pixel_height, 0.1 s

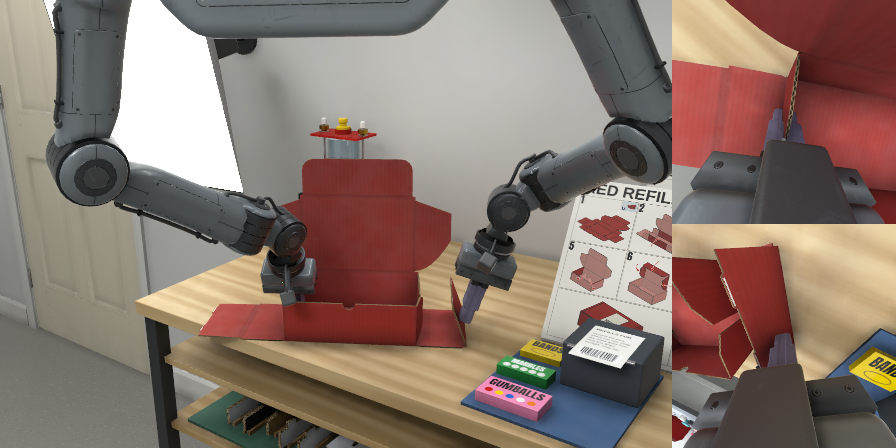R 221 540 1161, -30 95 4, 95 30 -12, 0. L -90 568 1254, 6 91 42, 99 0 -13, 7. Base. Camera 588, -1 30 95, 100 2 0

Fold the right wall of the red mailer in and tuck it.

R471324025499500491503 L294316008501500501498 B500500500
